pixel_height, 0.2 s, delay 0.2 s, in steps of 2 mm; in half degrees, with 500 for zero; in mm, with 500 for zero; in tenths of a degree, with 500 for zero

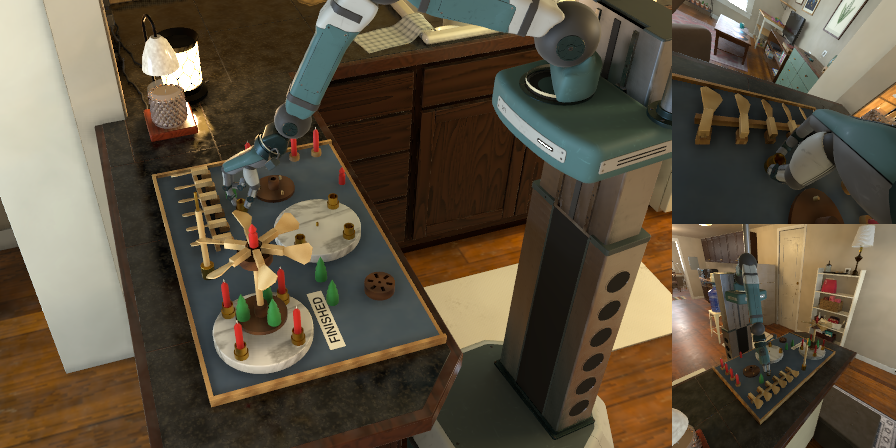R -223 1053 1324, -6 98 -17, -94 0 34, 6, tips 15 31 124, 16 60 125, 7 44 71. Base. Camera 2008, -1 65 76, 100 1 0

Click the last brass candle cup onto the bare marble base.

R252196488500498500494t502517495i503484494m500500496 B500500500
